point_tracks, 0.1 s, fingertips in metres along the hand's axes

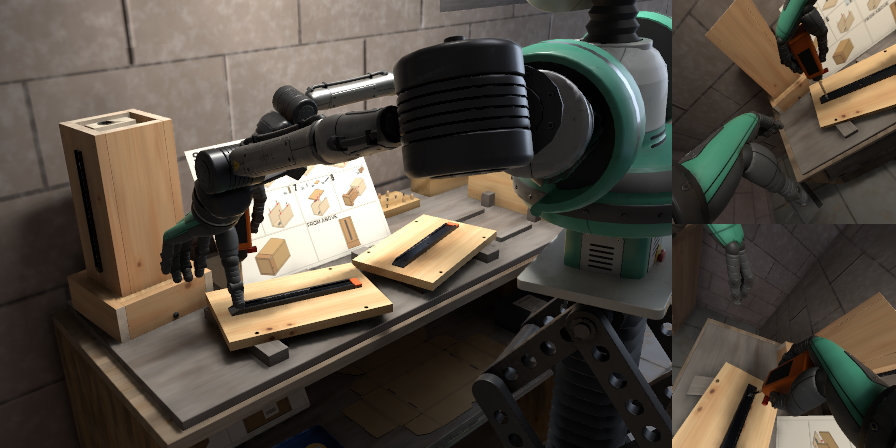R -166 6 1082, -3 93 38, -94 10 -32, 37, tips 15 19 124, 21 71 125, 5 71 125, -13 71 121, -28 89 109. L -165 83 892, 4 92 38, 64 27 -72, 96, tips 15 12 123, 21 -106 124, 4 -106 125, -13 -107 122, -28 -104 102. Base. Camera 1454, -3 -92 -38
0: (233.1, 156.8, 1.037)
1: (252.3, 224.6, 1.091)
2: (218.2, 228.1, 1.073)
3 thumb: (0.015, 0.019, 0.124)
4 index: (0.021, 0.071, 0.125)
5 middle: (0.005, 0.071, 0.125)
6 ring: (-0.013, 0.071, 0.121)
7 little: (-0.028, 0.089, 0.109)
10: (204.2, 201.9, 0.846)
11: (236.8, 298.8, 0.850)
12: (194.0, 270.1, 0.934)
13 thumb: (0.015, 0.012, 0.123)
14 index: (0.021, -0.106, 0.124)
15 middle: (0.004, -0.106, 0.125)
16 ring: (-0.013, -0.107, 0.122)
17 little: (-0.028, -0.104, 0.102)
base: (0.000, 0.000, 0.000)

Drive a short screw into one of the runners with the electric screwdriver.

0: (232.3, 157.3, 1.036)
1: (247.6, 226.1, 1.086)
2: (221.8, 227.3, 1.078)
3 thumb: (0.016, 0.038, 0.120)
4 index: (0.020, 0.062, 0.123)
5 middle: (0.004, 0.066, 0.124)
6 ring: (-0.013, 0.068, 0.121)
7 little: (-0.028, 0.090, 0.109)
10: (204.3, 201.7, 0.846)
11: (237.0, 298.6, 0.851)
12: (194.1, 270.0, 0.934)
